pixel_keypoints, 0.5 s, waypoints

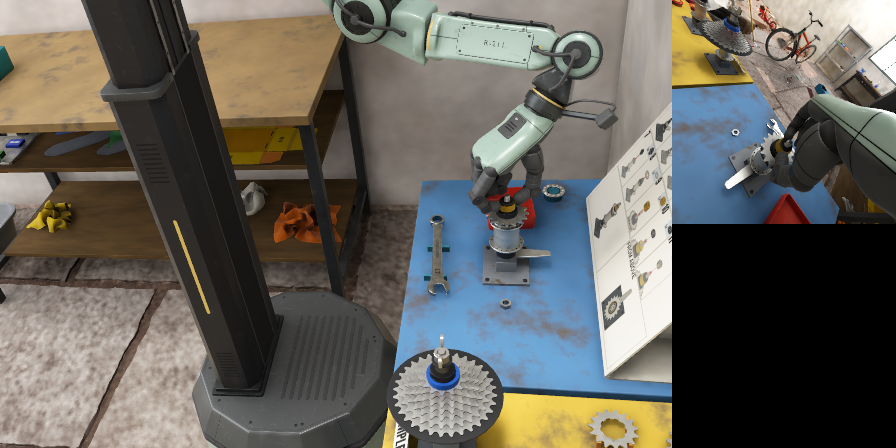R 279 -28 1142, 11 78 61, -94 27 -19, 12, tips 22 34 129, 23 77 131, 8 53 90, -13 48 79. Base. Camera 1679, -14 -77 -62

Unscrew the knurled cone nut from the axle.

R668382501670470501662479498t501504498i502494498m500500495r500500495 B500500500
